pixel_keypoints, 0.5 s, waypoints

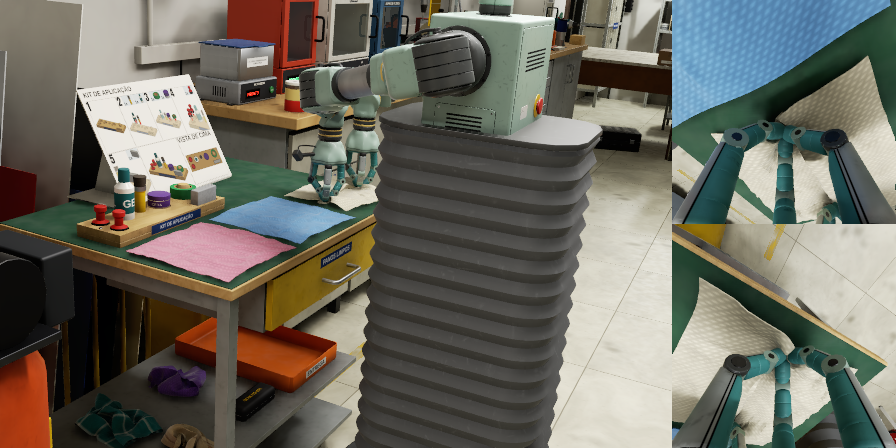R 64 -112 2192, -6 95 31, 88 20 -44, 0, tips 0 -6 145, 8 8 146, -6 2 140. L -25 -68 2046, -6 95 30, -88 -20 44, 0, tips 0 6 143, 8 -2 143, -7 -2 144. Base. Camera 1382, 6 -95 -31

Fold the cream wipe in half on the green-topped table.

R527355495521420494526421496t500513493i482486488m507498496 L493371495487439495494442495t500493496i485507491m515507490 B500500500
